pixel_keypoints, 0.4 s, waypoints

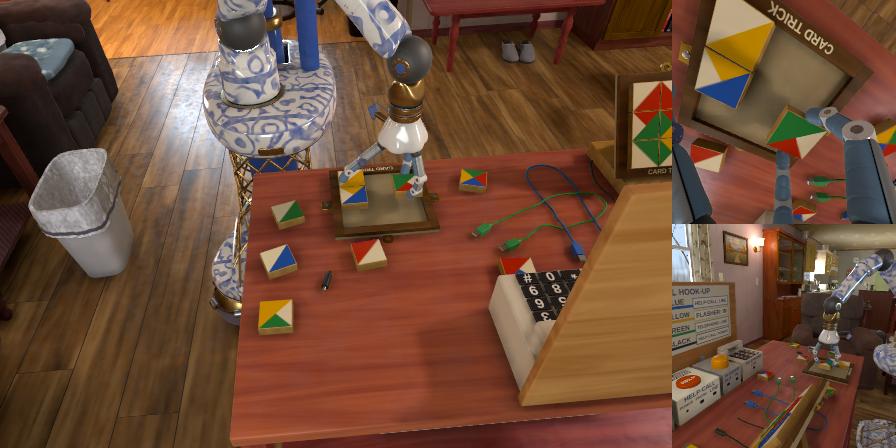R 127 -87 927, 3 72 69, 100 -7 3, 109, tips 0 -112 126, 34 17 148, -33 17 148. Base. Camera 1426, -4 -72 -69

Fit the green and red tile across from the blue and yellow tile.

R565357509533435510589429508t500501500i493498499m508499499 B500500500
